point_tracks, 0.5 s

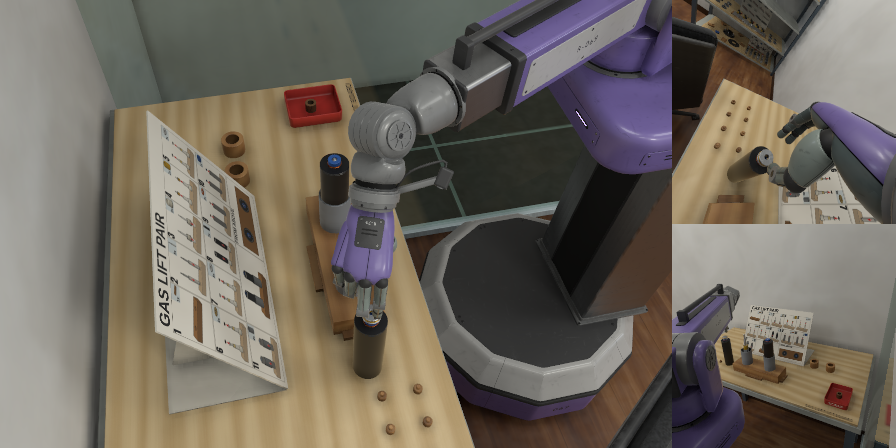R 53 97 850, 1 62 78, -18 77 -61, 40, tips 15 20 121, 24 75 123, 6 75 123, -8 31 78, -18 32 70. Base. Camera 1709, -1 -61 -79
0: (377.3, 240.7, 0.756)
1: (376.1, 274.9, 0.868)
2: (369.9, 311.1, 0.832)
3: (0.015, 0.020, 0.121)
4: (0.024, 0.075, 0.123)
5: (0.006, 0.075, 0.123)
6: (-0.008, 0.031, 0.078)
7: (-0.018, 0.032, 0.070)
base: (0.000, 0.000, 0.000)

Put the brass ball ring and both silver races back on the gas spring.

0: (377.5, 247.2, 0.765)
1: (376.2, 280.7, 0.877)
2: (370.0, 316.7, 0.840)
6: (-0.008, 0.031, 0.077)
